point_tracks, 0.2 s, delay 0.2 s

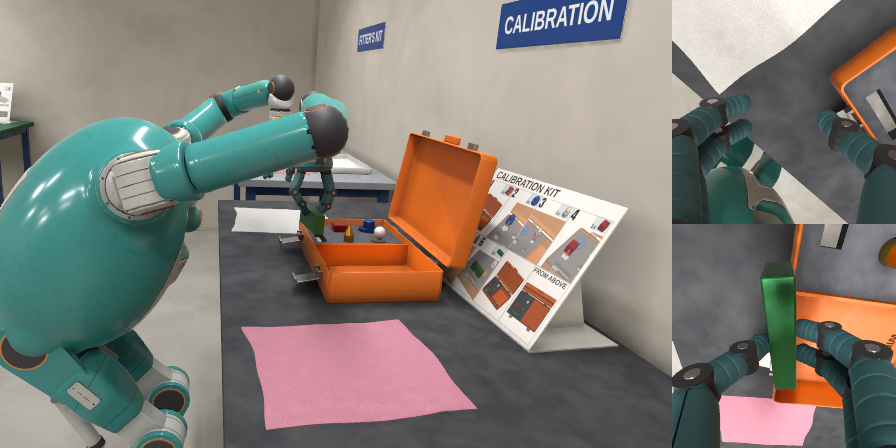R -54 -35 1270, -3 99 12, 92 -2 39, 17, tips 0 -18 145, 12 15 146, -12 15 147. L -162 -139 1520, -6 97 25, 86 18 -48, 53, tips 0 36 145, 12 -34 147, -12 -34 146. Base. Camera 441, 7 -97 -25
0: (313.0, 156.3, 1.255)
1: (304.4, 208.0, 1.263)
2: (319.1, 207.8, 1.277)
3: (0.000, -0.018, 0.145)
4: (0.012, 0.015, 0.146)
5: (-0.012, 0.015, 0.147)
10: (278.6, 130.2, 1.490)
11: (287.6, 175.2, 1.503)
12: (266.7, 171.6, 1.538)
13: (0.000, 0.036, 0.145)
14: (0.012, -0.034, 0.147)
15: (-0.012, -0.034, 0.146)
base: (0.000, 0.000, 0.000)

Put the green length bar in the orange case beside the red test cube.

0: (310.1, 151.8, 1.348)
1: (304.0, 199.9, 1.360)
2: (312.6, 200.1, 1.365)
3: (0.000, -0.002, 0.139)
4: (0.012, 0.004, 0.142)
5: (-0.012, 0.001, 0.142)
10: (278.5, 130.2, 1.491)
11: (287.7, 175.3, 1.502)
12: (266.4, 171.7, 1.538)
14: (0.012, -0.035, 0.147)
15: (-0.012, -0.035, 0.147)
